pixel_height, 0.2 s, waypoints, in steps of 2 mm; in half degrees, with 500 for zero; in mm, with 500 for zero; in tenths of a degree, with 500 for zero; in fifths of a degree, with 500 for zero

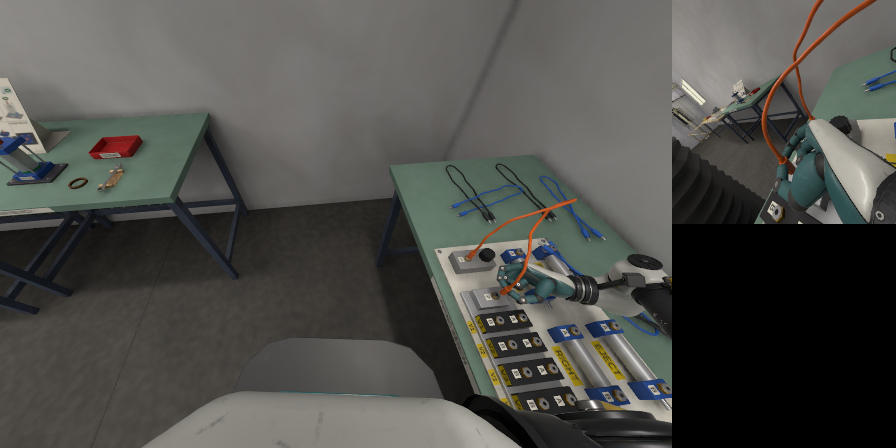R 403 542 212, -88 34 -34, -36 0 93, 2, tips 17 34 106, 19 57 108, 7 46 62, -10 43 55, -22 42 50. Base. Head 2 52. Camera 644, 0 79 61, 100 0 0

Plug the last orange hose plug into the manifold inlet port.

R502290051500500500498t500509496i502489493m500500500r500500500l500500500 B500500500
